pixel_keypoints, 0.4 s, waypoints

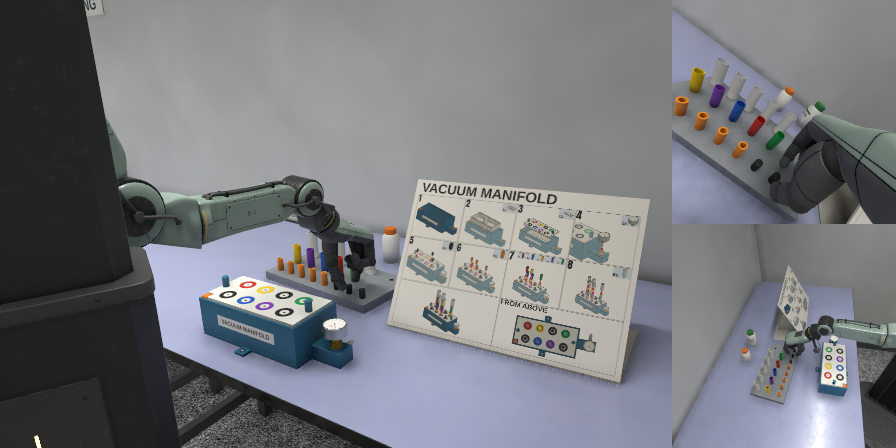R 28 118 1231, 11 93 35, 67 -33 66, 13, tips 19 34 148, 21 79 150, 8 53 90, -13 48 80. Base. Camera 545, -6 -95 -31

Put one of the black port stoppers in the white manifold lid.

R507511503506592501518581505t500500500i500501500m499500500r500500500 B500500500
